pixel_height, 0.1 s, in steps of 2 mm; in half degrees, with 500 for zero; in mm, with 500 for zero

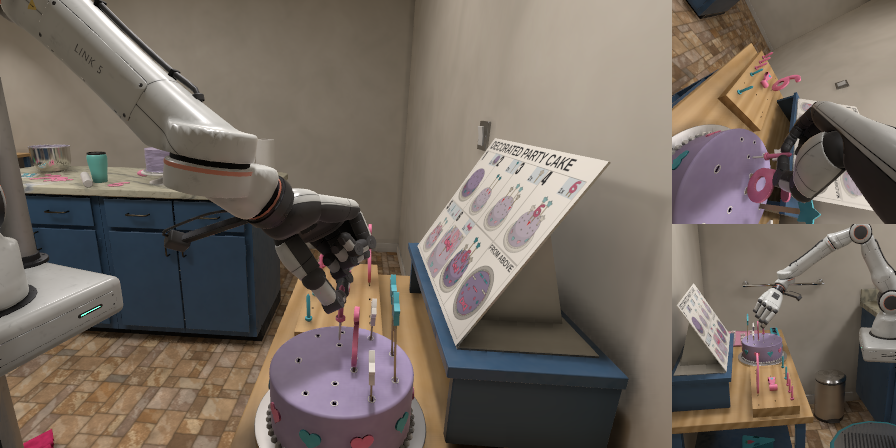R 22 267 518, 52 85 -5, 24 -9 97, 0, tips 24 52 154, 26 78 157, 9 62 100, -14 58 89, -30 56 80. Camera 1306, 1 28 96, 100 -2 0

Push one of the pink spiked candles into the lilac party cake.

R343301517501500500501t500502499i500498499m500500500r500500500l501500501
